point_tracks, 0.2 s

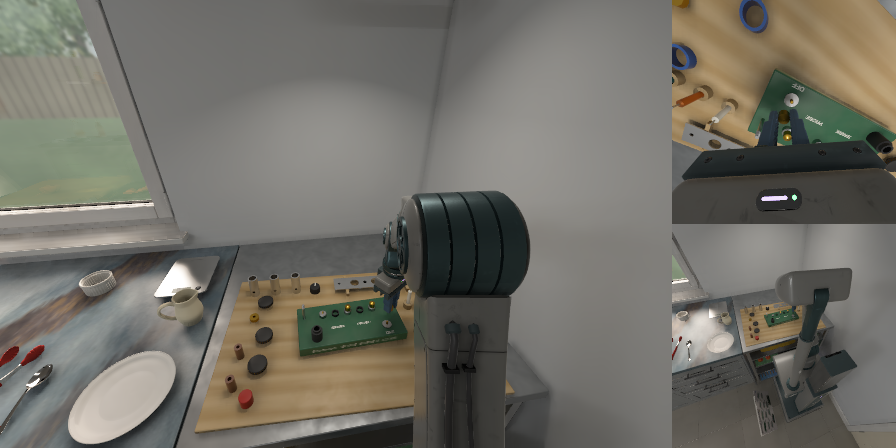R 152 226 699, 0 87 49, -73 33 -59, 16. Base. Camera 1538, 0 -88 -48
0: (394.5, 270.5, 0.641)
1: (393.4, 300.9, 0.710)
2: (385.6, 307.7, 0.689)
base: (0.000, 0.000, 0.000)

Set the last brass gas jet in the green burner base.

0: (381.5, 269.7, 0.644)
1: (378.3, 299.6, 0.715)
2: (376.7, 307.5, 0.690)
